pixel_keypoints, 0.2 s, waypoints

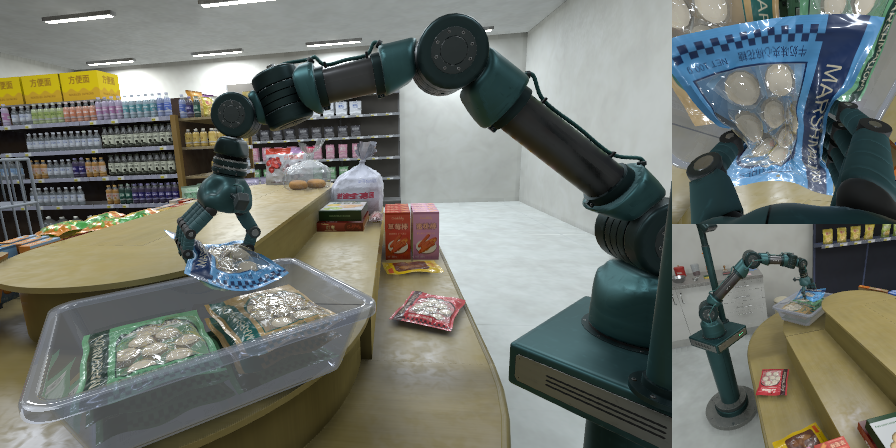R -218 54 697, -20 96 18, -84 -7 -54, 85, tips 0 -54 144, 35 51 146, 12 49 147, -12 50 147, -35 52 147. Camera 534, -4 -98 -20

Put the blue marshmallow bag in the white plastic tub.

R367466433384567436323566432t500503500i500498500m500499500r500499500l500498500
